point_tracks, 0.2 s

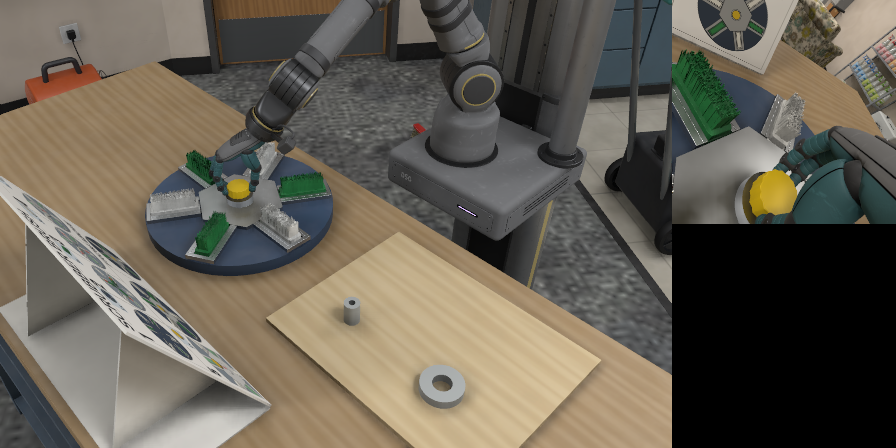R -168 -64 1136, 2 78 63, -100 1 3, 32, tips 10 19 104, 19 63 105, 3 63 105. Base. Camera 726, 0 -77 -63
0: (229.7, 126.2, 1.061)
1: (253.1, 186.0, 1.136)
2: (223.6, 186.3, 1.137)
3: (0.010, 0.019, 0.104)
4: (0.019, 0.063, 0.105)
5: (0.003, 0.063, 0.105)
base: (0.000, 0.000, 0.000)

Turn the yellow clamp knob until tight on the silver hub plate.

0: (230.0, 126.2, 1.061)
1: (245.4, 189.5, 1.129)
2: (229.8, 182.0, 1.146)
3: (0.015, 0.048, 0.093)
4: (0.017, 0.042, 0.099)
5: (0.004, 0.052, 0.102)
